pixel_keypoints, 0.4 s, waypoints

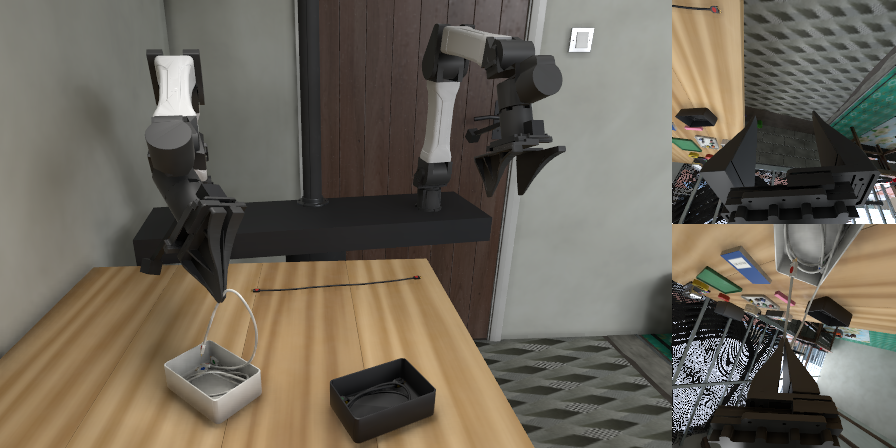R -154 91 609, 56 70 -44, 62 -1 78, 1. L 325 -65 892, 9 100 -2, 92 -7 40, 75. Camera 1249, 0 -94 -34

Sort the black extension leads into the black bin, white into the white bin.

R358554485376661460389655446 L661356500685447500647450500
